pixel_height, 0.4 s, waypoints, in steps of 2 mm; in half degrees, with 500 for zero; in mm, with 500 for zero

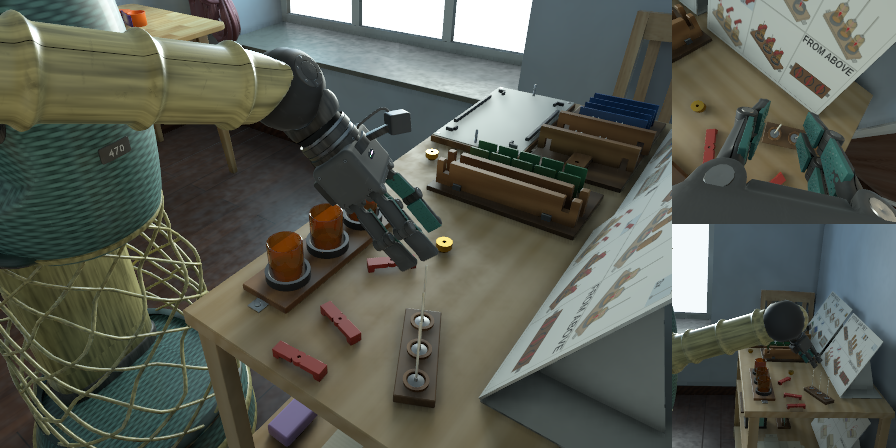R 81 387 519, 62 77 -15, -23 0 -97, 47. Camera 1343, -2 57 82, 100 4 0

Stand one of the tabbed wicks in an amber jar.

R430268454500499500479
